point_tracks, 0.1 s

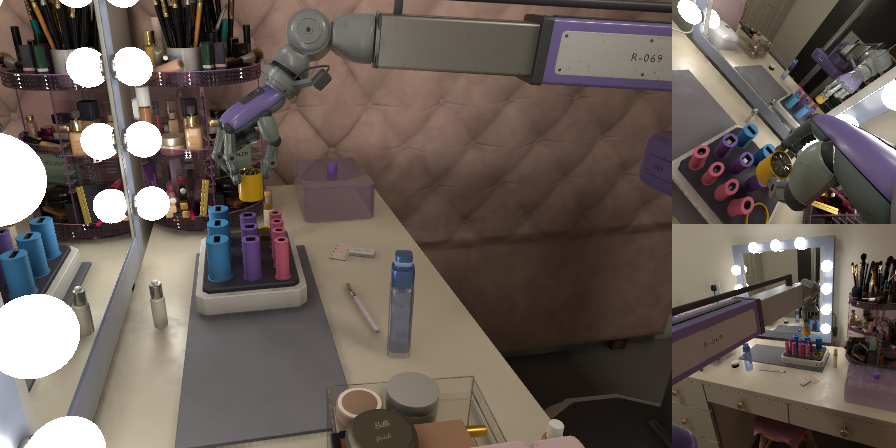R -137 -80 845, -1 92 40, -92 15 -36, 30, tips 14 22 121, 24 68 123, 6 68 122, -8 28 64, -17 31 57. Camera 447, 0 -92 -40
0: (242.9, 94.5, 0.797)
1: (263.1, 170.0, 0.854)
2: (231.6, 173.7, 0.836)
3: (0.014, 0.022, 0.121)
4: (0.024, 0.068, 0.123)
5: (0.006, 0.068, 0.122)
6: (-0.008, 0.028, 0.064)
7: (-0.017, 0.031, 0.057)

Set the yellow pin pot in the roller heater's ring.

0: (254.8, 100.6, 0.850)
1: (269.0, 171.8, 0.904)
2: (248.3, 174.3, 0.891)
3: (0.016, 0.040, 0.117)
4: (0.023, 0.058, 0.121)
5: (0.006, 0.060, 0.119)
6: (-0.008, 0.028, 0.063)
7: (-0.016, 0.031, 0.058)
